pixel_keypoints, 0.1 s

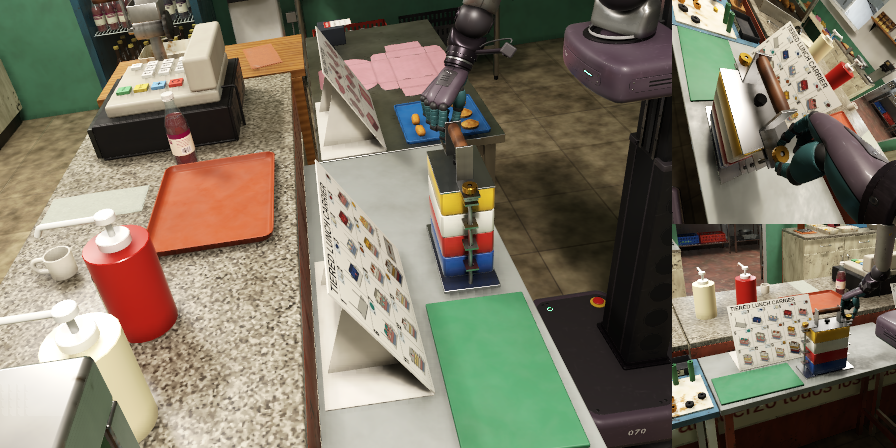R 240 -191 1324, 13 81 57, -71 48 -52, 10, tips 9 29 125, 20 64 126, 7 44 70, -10 41 62, -22 40 56. Base. Camera 872, -13 -82 -56

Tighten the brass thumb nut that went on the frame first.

R609286500614362498608367502t508508497i496493498m500500499r500500500l500500500 B500500500
